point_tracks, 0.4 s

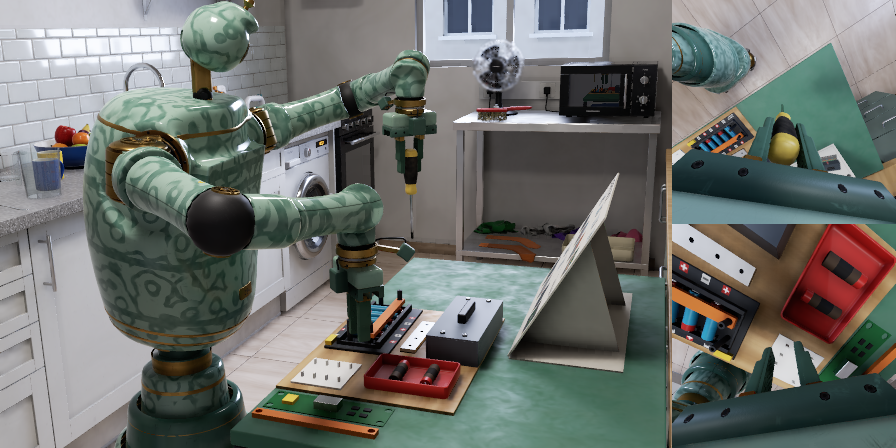R 40 180 1324, 4 97 25, 36 22 -91, 28. L 163 -127 1731, 2 96 29, 92 -13 37, 29. Base. Camera 568, -3 -97 -24
0: (356.2, 261.7, 1.294)
1: (353.2, 324.4, 1.346)
2: (364.1, 334.1, 1.303)
10: (408.8, 111.8, 1.697)
11: (417.9, 164.7, 1.740)
12: (398.3, 166.8, 1.722)
base: (0.000, 0.000, 0.000)

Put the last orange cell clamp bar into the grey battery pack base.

0: (335.9, 289.7, 1.195)
1: (339.4, 355.9, 1.248)
2: (337.2, 368.6, 1.201)
10: (408.7, 111.7, 1.697)
11: (415.9, 164.8, 1.739)
12: (400.3, 166.5, 1.725)
